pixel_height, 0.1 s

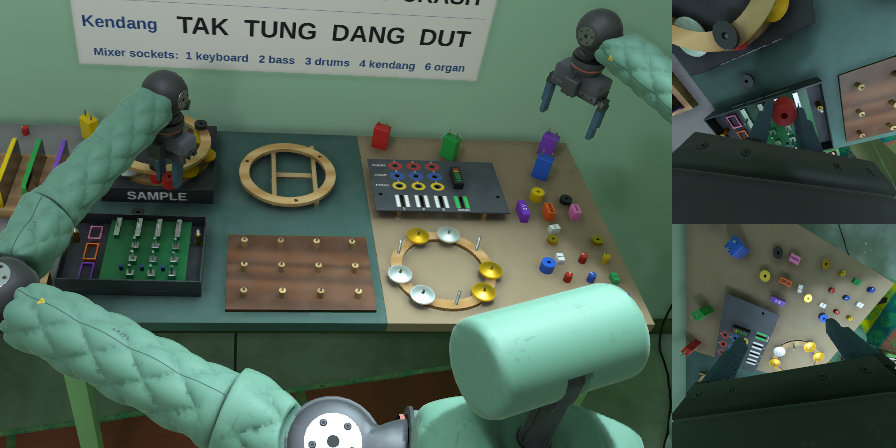R 582 885 1357, 0 100 0, 66 0 -75, 110. L -247 1029 1237, -1 100 1, 88 1 -48, 30. Base. Camera 1166, 7 67 74, 100 -10 0

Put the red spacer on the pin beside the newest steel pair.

R566118281 L194184136499509499492 B500500500
